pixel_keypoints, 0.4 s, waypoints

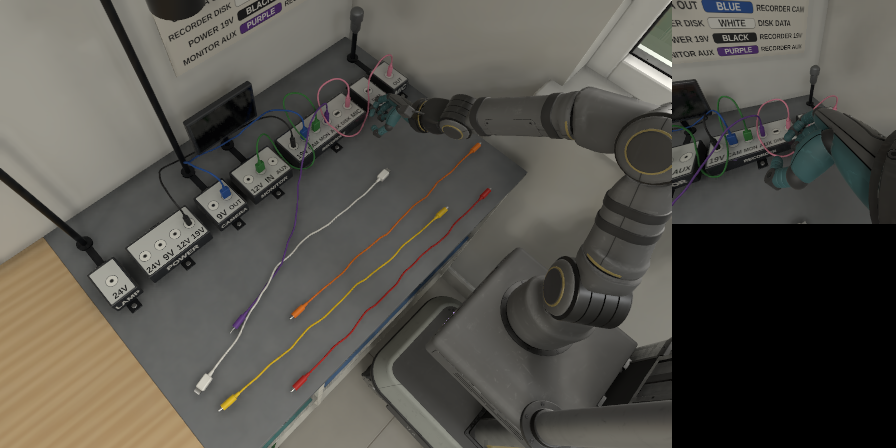R 73 -216 914, -72 38 58, -6 -87 49, 16, tips 14 19 91, 14 59 92, 5 37 62. Base. Camera 1655, 5 -44 -90

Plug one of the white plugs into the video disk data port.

R571305479546378505537355502t500499500i500500500m500500500
